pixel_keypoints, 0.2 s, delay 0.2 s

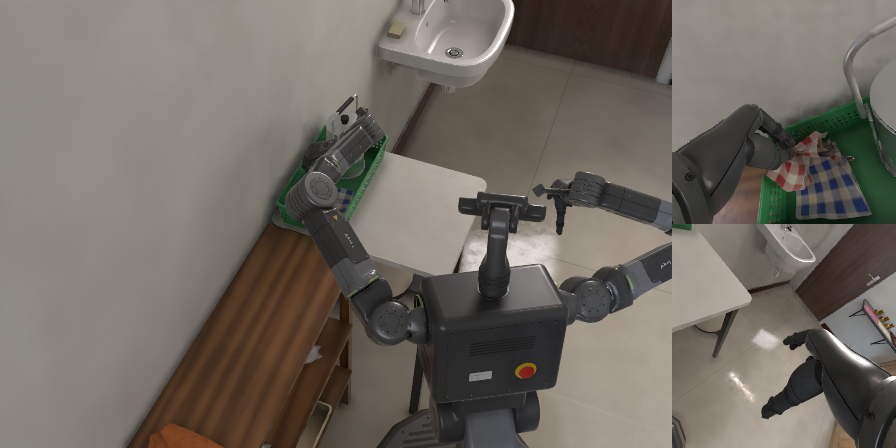R 564 -29 2027, 0 66 75, 5 -75 66, 96, tips 15 -12 123, 24 106 124, 7 106 126, -10 40 66, -21 39 60. L -53 -140 2151, -16 64 75, 98 19 4, 0, tips 14 -37 125, 24 -50 126, 6 -51 126, -10 -41 61, -22 -40 55. Base. Camera 1656, -1 -66 -75

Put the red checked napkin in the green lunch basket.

R728433500t500500500i500500500m500500500r500500499l500500500 L496390511497437510490436511t502493499i499504499m500502499r500500500l500500500 B500500500
